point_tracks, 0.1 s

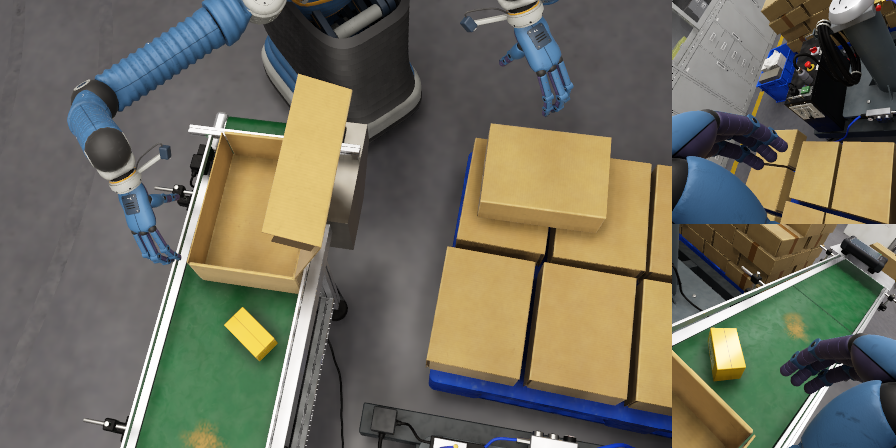R -350 5 1557, 37 28 88, 4 95 -32, 116, tips 15 -27 139, 23 111 142, 6 111 142, -11 112 137. L 373 -273 1410, 10 37 92, -56 -74 36, 116, tips 15 27 139, 23 -111 142, 6 -111 142, -11 -112 137. Camera 2343, -10 -37 -92
0: (139.6, 208.8, 1.451)
1: (174.5, 196.2, 1.579)
2: (172.5, 255.7, 1.535)
3: (0.015, -0.027, 0.139)
4: (0.023, 0.111, 0.142)
5: (0.006, 0.111, 0.142)
6: (-0.011, 0.112, 0.137)
10: (534.7, 47.3, 1.299)
11: (502.5, 60.9, 1.435)
12: (548.1, 107.7, 1.385)
13: (0.015, 0.027, 0.139)
14: (0.023, -0.111, 0.142)
15: (0.006, -0.111, 0.142)
16: (-0.011, -0.112, 0.137)

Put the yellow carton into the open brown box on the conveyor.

0: (145.1, 220.5, 1.458)
1: (182.0, 207.4, 1.584)
2: (176.7, 267.2, 1.542)
10: (534.4, 47.2, 1.300)
11: (502.2, 60.8, 1.435)
12: (547.8, 107.6, 1.386)
